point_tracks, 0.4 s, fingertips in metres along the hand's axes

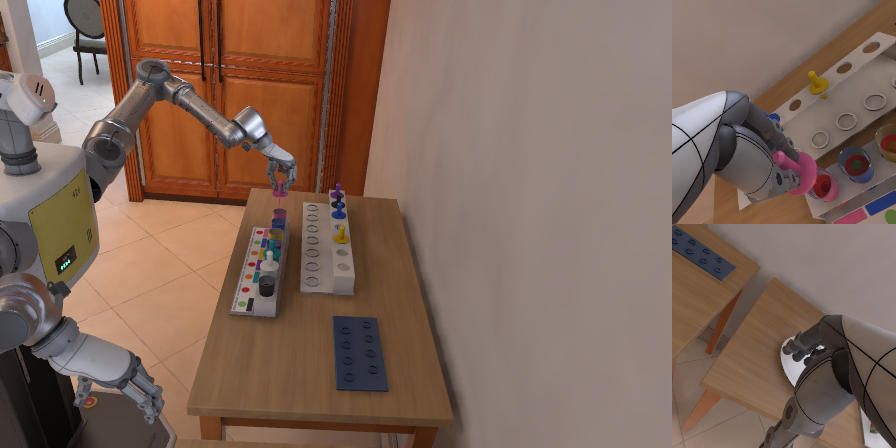R -355 288 779, -10 85 52, 99 11 0, 104, tips 9 -10 133, 25 112 135, 7 113 135, -11 113 131. L -179 -120 1553, -10 85 52, -100 -8 -6, 7, tips 16 -35 134, 25 -59 136, 7 -57 135, -12 -46 60. Base. Camera 908, 10 -85 -52
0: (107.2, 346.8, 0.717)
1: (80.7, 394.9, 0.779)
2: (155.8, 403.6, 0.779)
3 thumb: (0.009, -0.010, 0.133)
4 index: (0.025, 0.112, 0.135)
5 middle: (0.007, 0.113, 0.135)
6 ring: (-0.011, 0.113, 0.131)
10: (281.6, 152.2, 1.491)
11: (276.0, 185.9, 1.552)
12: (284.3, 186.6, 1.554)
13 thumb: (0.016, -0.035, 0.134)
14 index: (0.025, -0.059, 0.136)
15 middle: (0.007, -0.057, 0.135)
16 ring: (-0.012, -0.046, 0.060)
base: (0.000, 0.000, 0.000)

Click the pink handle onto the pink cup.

0: (107.3, 346.9, 0.717)
1: (80.8, 394.9, 0.779)
2: (155.9, 403.6, 0.779)
10: (281.2, 158.8, 1.503)
11: (277.5, 192.4, 1.564)
12: (283.6, 192.8, 1.565)
13 thumb: (0.015, -0.049, 0.129)
14 index: (0.024, -0.050, 0.133)
15 middle: (0.007, -0.053, 0.133)
